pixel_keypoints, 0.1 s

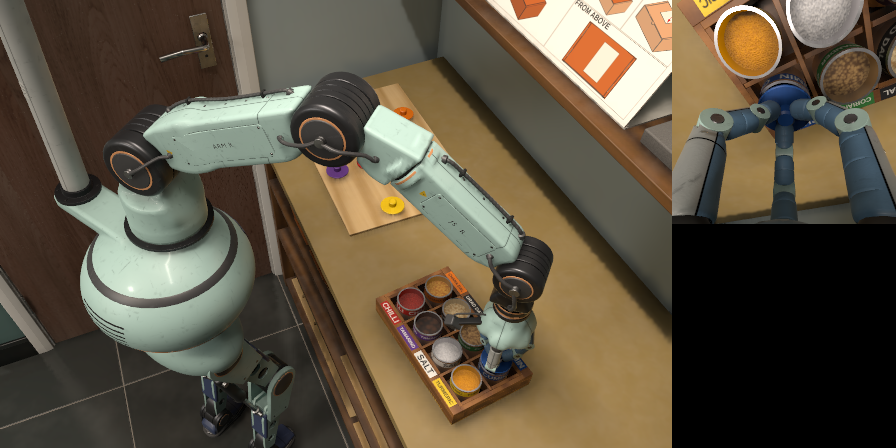R 283 231 1118, 4 66 75, 49 -67 56, 12, tips 0 -12 145, 13 8 145, -12 8 145. Base. Camera 1090, -4 -66 -75

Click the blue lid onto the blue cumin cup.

R669642505657704507660691502t500516491i477489485m522489485
